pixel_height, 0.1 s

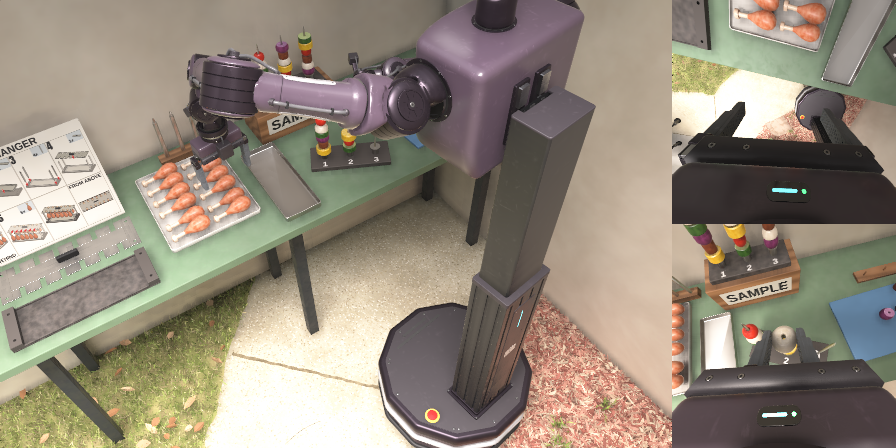R -34 1010 1327, -25 71 66, 93 0 36, 34. L -331 952 999, 0 100 0, 78 0 63, 110. Base. Camera 1245, -5 76 65, 100 7 0

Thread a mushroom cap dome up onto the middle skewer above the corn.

R346100226500500500494 L225171293500500500500 B500500500
